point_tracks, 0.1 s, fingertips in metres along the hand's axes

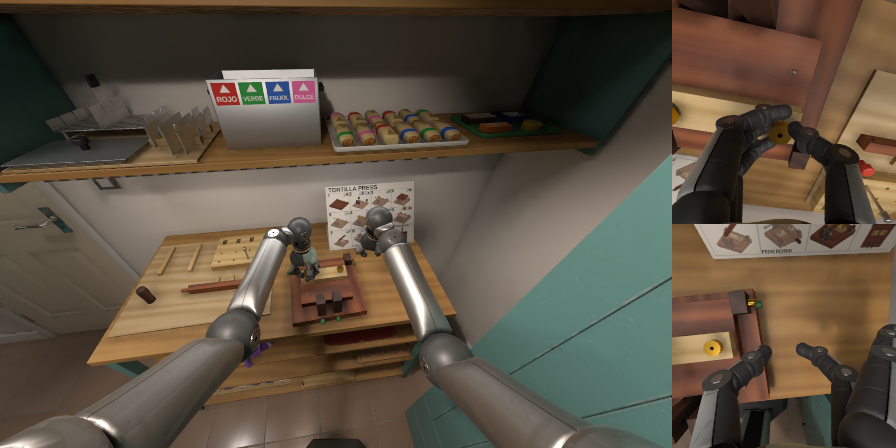R 132 109 840, 4 52 85, 99 -15 5, 27, tips 0 -23 145, 23 101 130, 0 22 147, -23 101 131. L -115 191 848, -1 75 67, -96 18 -21, 15, tips 0 13 142, 23 -1 140, 0 -20 146, -23 -15 146. Base. Head 0 41. Camera 810, 0 -75 -66
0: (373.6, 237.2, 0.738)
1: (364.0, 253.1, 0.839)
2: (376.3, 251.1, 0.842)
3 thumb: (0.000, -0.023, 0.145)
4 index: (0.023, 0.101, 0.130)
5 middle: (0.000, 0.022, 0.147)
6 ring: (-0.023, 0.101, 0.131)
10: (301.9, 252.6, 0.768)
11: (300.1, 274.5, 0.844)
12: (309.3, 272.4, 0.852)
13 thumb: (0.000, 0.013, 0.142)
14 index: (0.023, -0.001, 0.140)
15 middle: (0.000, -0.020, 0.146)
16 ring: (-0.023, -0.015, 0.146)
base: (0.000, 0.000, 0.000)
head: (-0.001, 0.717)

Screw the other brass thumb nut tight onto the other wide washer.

0: (373.6, 237.2, 0.738)
1: (364.0, 253.1, 0.840)
2: (376.3, 251.1, 0.842)
3 thumb: (0.000, -0.024, 0.145)
4 index: (0.023, 0.103, 0.129)
6 ring: (-0.023, 0.103, 0.128)
10: (301.9, 252.6, 0.768)
11: (302.0, 274.2, 0.846)
12: (307.3, 272.9, 0.850)
13 thumb: (0.000, -0.013, 0.127)
14 index: (0.023, -0.001, 0.139)
15 middle: (0.000, 0.003, 0.137)
16 ring: (-0.023, 0.003, 0.138)
